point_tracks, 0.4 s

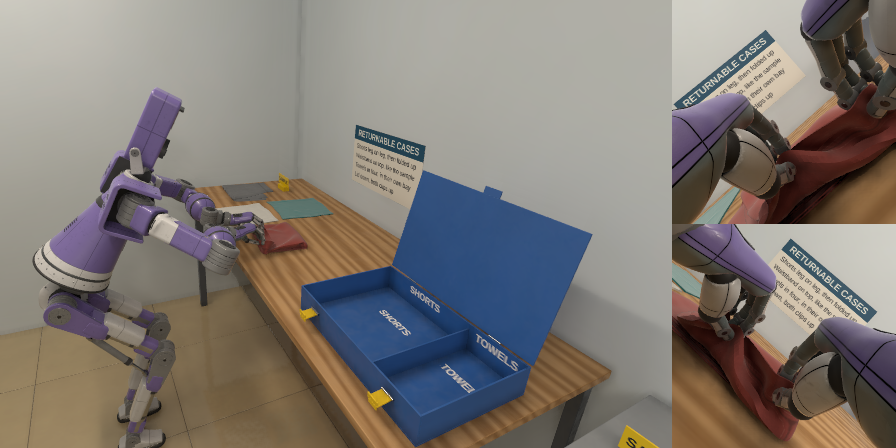R -326 77 1774, 48 62 62, 58 -76 31, 0, tips 16 46 122, 21 59 126, 4 56 124, -13 52 121. L -341 38 1871, 56 64 52, -79 61 11, 0, tips 18 -47 120, 22 -62 126, 4 -60 125, -12 -55 122. Base. Camera 789, 6 -93 -37
0: (239.4, 223.7, 1.700)
1: (255.6, 243.3, 1.771)
2: (258.6, 239.7, 1.777)
3: (0.016, 0.046, 0.122)
4: (0.021, 0.059, 0.126)
5: (0.004, 0.056, 0.124)
6: (-0.013, 0.052, 0.121)
10: (239.3, 213.8, 1.808)
11: (256.1, 232.9, 1.872)
12: (259.6, 230.2, 1.870)
13: (0.018, -0.047, 0.120)
14: (0.022, -0.062, 0.126)
15: (0.004, -0.060, 0.125)
16: (-0.012, -0.055, 0.122)
base: (0.000, 0.000, 0.000)

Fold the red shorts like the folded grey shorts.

0: (238.4, 225.8, 1.701)
1: (254.9, 245.1, 1.772)
2: (257.9, 241.4, 1.778)
3: (0.017, 0.054, 0.119)
4: (0.020, 0.048, 0.123)
5: (0.004, 0.054, 0.124)
10: (238.8, 215.1, 1.810)
11: (255.8, 233.9, 1.873)
12: (259.2, 231.2, 1.871)
13: (0.018, -0.065, 0.111)
14: (0.020, -0.041, 0.118)
15: (0.005, -0.053, 0.122)
